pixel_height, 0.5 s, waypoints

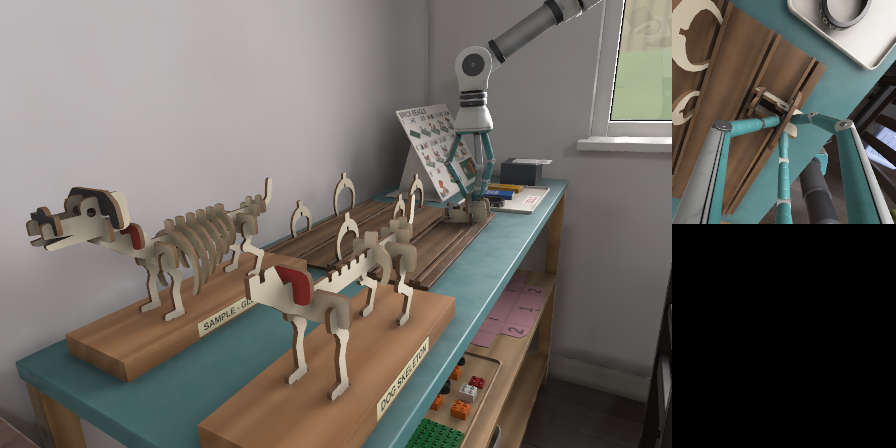R 314 260 1046, 2 100 -4, 85 -4 -53, 21, tips 0 -15 199, 16 8 199, -16 8 200. Base. Camera 342, -1 29 96, 100 5 0

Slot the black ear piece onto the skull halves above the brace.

R469185103497497490496t500500500i497499501m503499500 B500500500
